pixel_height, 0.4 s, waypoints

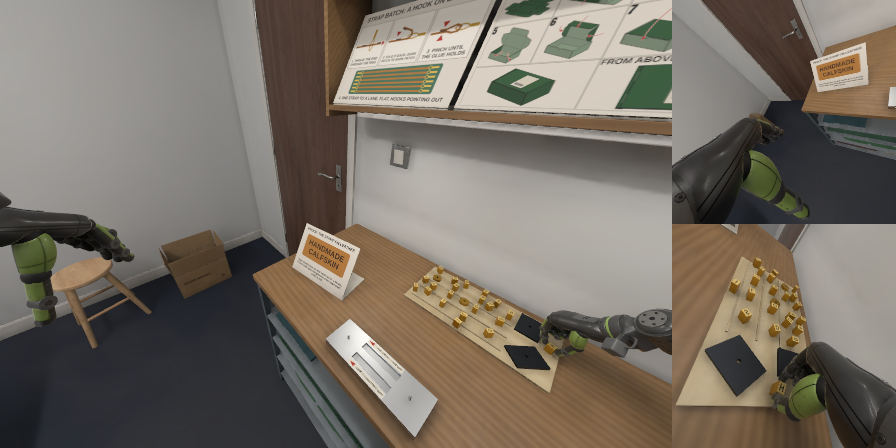R 577 583 353, 0 100 -1, -31 1 95, 8, tips 15 30 124, 16 61 126, 6 43 74, -10 40 66, -21 39 60. L -353 233 237, 0 100 0, 1 0 -100, 96, tips 15 12 123, 21 -106 124, 4 -106 125, -13 -107 122, -28 -104 102. Base. Head 0 30. Camera 617, 0 51 86, 100 0 0

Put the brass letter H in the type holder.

R552344038500500500492t500509498i501491497m500500498r500500497l501500498 L089280385500500500500 B500500500
